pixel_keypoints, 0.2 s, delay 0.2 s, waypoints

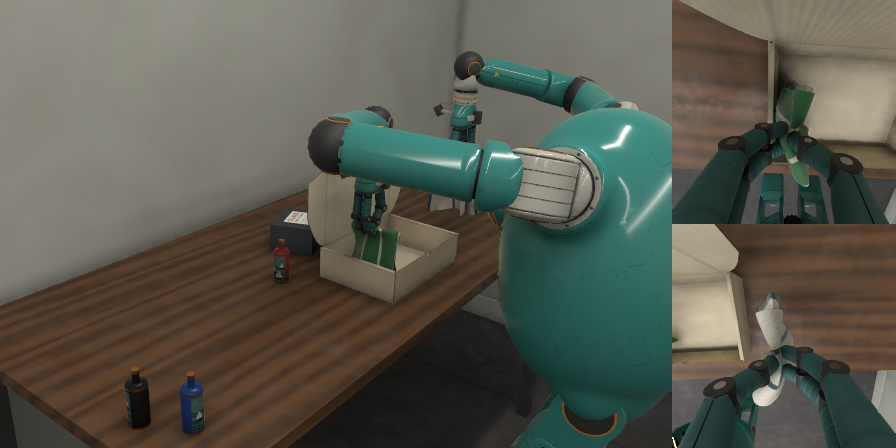R 310 -160 1704, -4 92 38, 60 -28 75, 0, tips 0 -13 146, 12 4 147, -12 3 147. L 73 11 1471, -3 93 37, 60 -28 75, 0, tips 0 11 146, 12 -4 147, -12 -2 147. Base. Camera 704, 3 -93 -38

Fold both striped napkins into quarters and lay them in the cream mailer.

R626334500618405498624402502t500511496i500492497m500491496 L542459532542532530536535531t500491496i500507497m500508496 B500500500
